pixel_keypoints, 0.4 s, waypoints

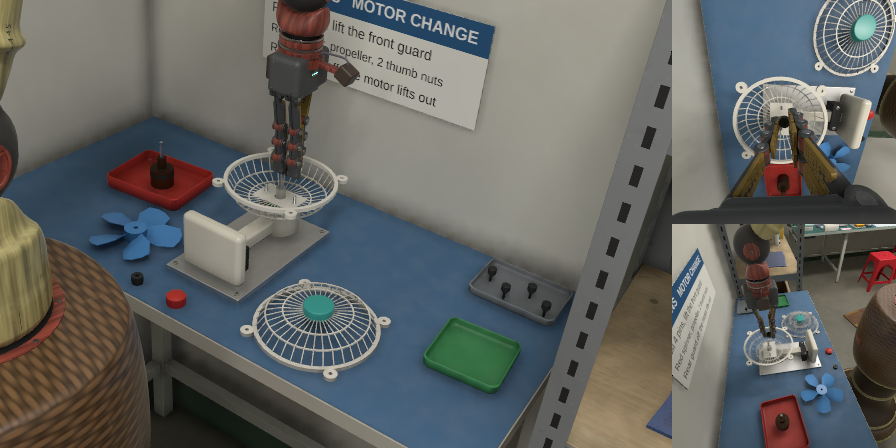R -68 -98 1282, -10 84 53, -48 43 -77, 14. Base. Camera 1565, 9 -84 -54

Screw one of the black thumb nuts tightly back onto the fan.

R461307507460409504452416512 B500500500
